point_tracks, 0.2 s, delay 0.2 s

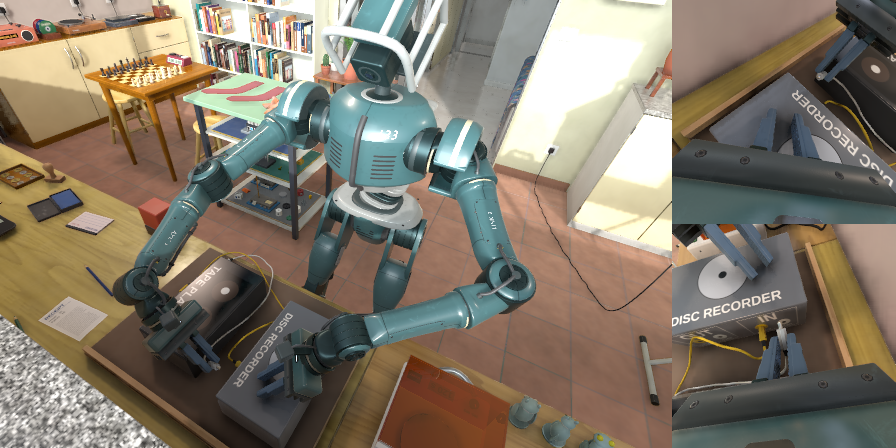R -257 281 678, 56 79 26, -48 56 -67, 11. L -136 306 638, -77 55 34, -14 -65 74, 22. Base. Camera 767, 5 -75 -66
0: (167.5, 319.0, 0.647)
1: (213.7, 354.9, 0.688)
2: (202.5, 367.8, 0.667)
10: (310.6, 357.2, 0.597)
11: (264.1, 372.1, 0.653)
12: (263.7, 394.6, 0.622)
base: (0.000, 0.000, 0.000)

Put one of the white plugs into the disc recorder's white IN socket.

0: (165.4, 321.7, 0.646)
1: (210.1, 359.6, 0.684)
2: (202.8, 368.0, 0.670)
10: (310.5, 363.0, 0.612)
11: (267.6, 377.5, 0.673)
12: (267.5, 399.7, 0.642)
